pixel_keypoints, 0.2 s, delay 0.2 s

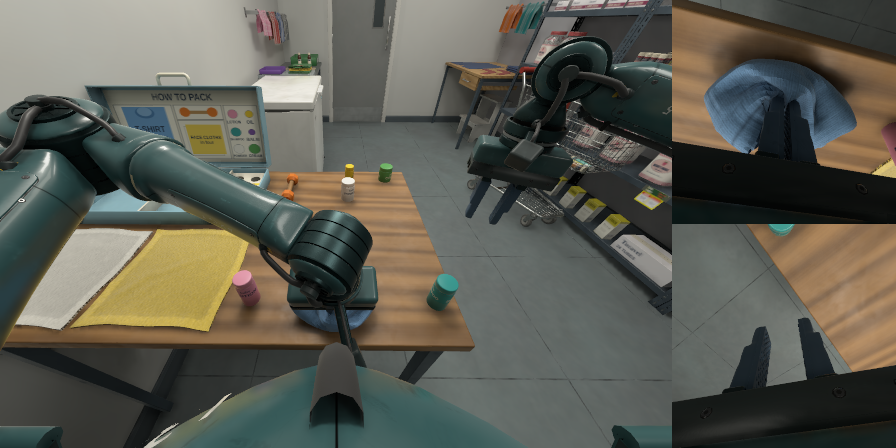R 259 -20 396, -5 76 65, -91 -30 28, 28. L -4 137 379, 0 54 84, -100 0 0, 3. Base. Head 0 42. Camera 409, 0 -74 -67

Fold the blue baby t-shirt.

R685383500 L496524445491580452502580452 B500500500
